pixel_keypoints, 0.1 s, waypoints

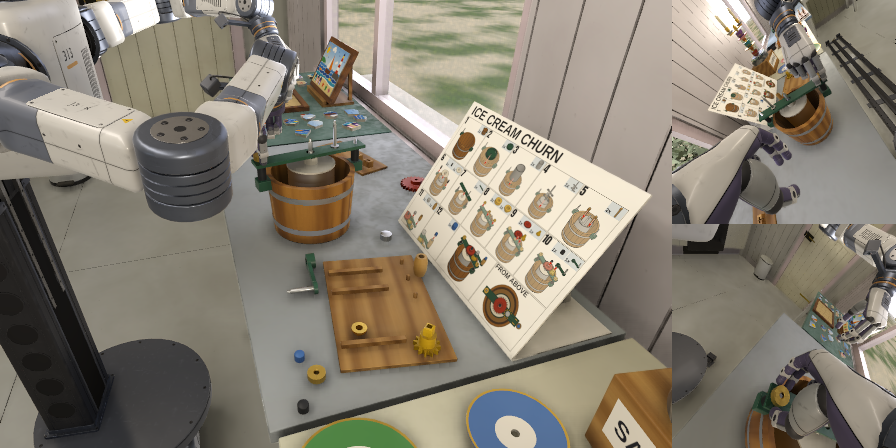R -156 -143 927, 0 85 52, -35 -49 80, 31, tips 14 24 124, 24 70 125, 6 70 125, -10 41 63, -21 39 58. L -147 -321 1128, 0 85 53, -61 -42 67, 35, tips 15 -22 125, 24 -72 126, 6 -71 125, -10 -40 66, -21 -39 60. Base. Camera 1341, 0 -85 -53

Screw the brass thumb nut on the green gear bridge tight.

R418307500427397515419391487t501509500i499490500m501490500r500500503l500500502 L437232501436303498445310503t500500500i500500500r500500500l501500499 B500500499
